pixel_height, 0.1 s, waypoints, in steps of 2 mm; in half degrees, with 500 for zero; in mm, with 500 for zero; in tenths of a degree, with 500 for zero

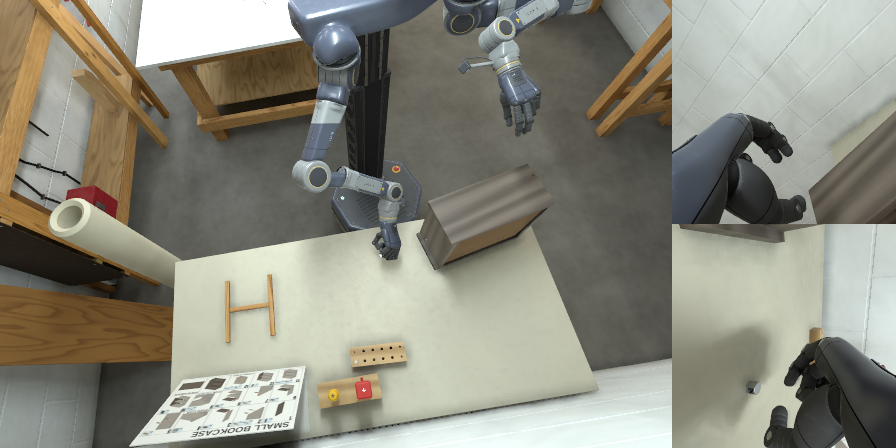R 61 1212 403, -55 74 -39, 60 2 -80, 13, tips 18 27 107, 18 67 108, 6 43 74, -10 40 66, -22 39 59. L 419 791 613, 25 86 -45, -16 49 86, 44, tips 15 -17 124, 24 -76 125, 7 -77 125, -10 -40 66, -22 -39 60. Base. Camera 2031, -7 91 40, 100 8 0

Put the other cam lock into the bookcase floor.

R380253409498497500499t500500500m500500499r500500499l500500498 L514125620501501500499t501499501i500500499m500500500r500500500l500500500 B500500500
